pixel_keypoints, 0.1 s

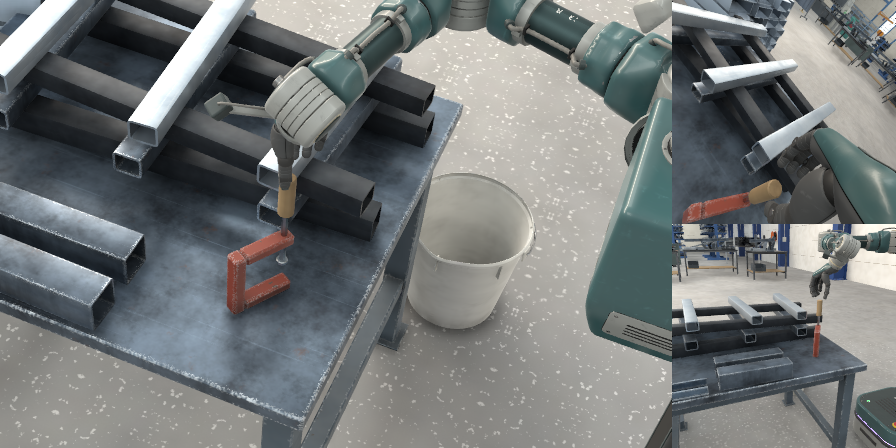R -68 -80 1450, -9 68 73, 1 -73 68, 42, tips 15 18 125, 21 75 126, 4 75 126, -12 76 121, -28 78 109. Camera 1923, 9 -68 -73

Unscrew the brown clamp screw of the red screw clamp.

R455307500447433500452386500t500500500l500500500
